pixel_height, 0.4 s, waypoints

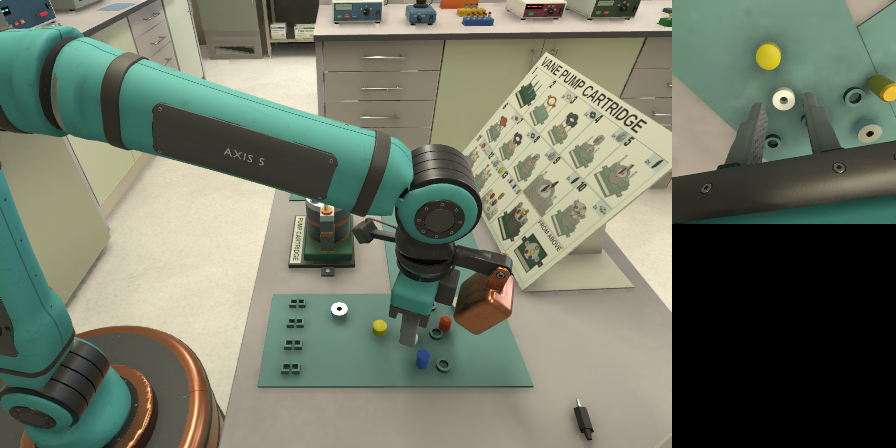R 101 464 347, 0 100 0, 39 0 92, 34. Camera 496, -1 63 78, 100 1 0

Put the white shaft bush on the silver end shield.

R409332013500500499500
